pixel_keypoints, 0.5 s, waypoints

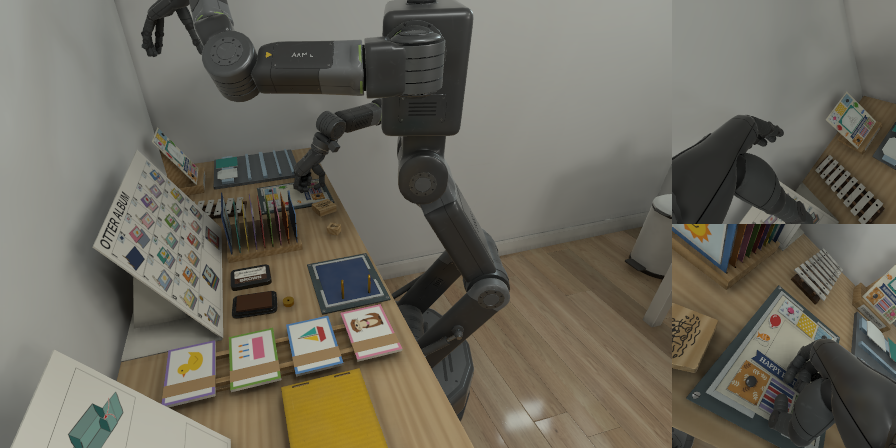R -79 -106 1308, 17 81 56, -96 27 -11, 7, tips 18 31 106, 18 62 106, 7 43 74, -10 40 66, -21 39 59. L -380 -421 968, 4 81 58, 98 7 -16, 96, tips 15 12 123, 21 -106 124, 4 -106 125, -13 -107 122, -28 -104 102. Base. Camera 1419, -5 -84 -54

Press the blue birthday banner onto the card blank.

R465396487479444489468448487t500500500i499504503m500500500r500500500l501500500 L328155500365239500321239500 B500500500
